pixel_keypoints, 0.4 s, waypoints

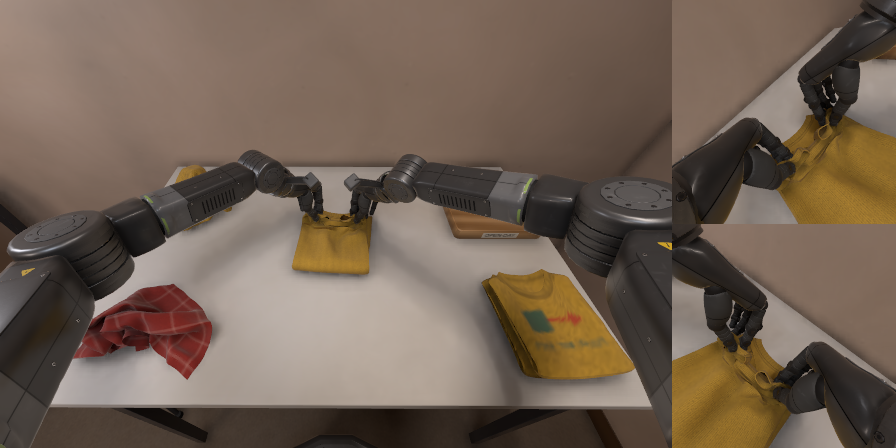R 52 -20 737, -22 71 67, -25 -70 67, 0, tips 16 37 125, 22 52 126, 4 52 124, -13 48 121, -27 49 110. L -50 -25 743, 20 74 64, -43 66 -62, 0, tips 17 -38 124, 21 -53 126, 6 -52 125, -12 -44 119, -27 -49 109. Base. Head 0 42. Camera 1346, 0 -69 -72

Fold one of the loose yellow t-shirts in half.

R533431495520488505519483498t500504497i499505499m501510500r499517502l498515501 L466427495478487502482479501t499497497i500496498m498490499r499482503l498486501 B500500500 E499500
